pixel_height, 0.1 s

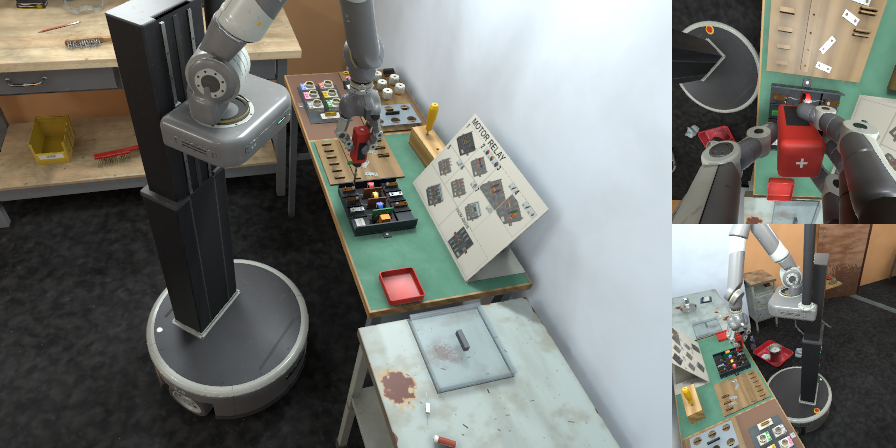R 133 861 1161, 5 100 1, 94 -5 33, 35, tips 0 -18 179, 30 24 181, 0 41 183, -30 15 178. Base. Camera 1081, 6 72 69, 100 -9 0

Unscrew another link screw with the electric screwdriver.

R355143215500500501485t500522491i499494499m500470494r500500500 B500500500
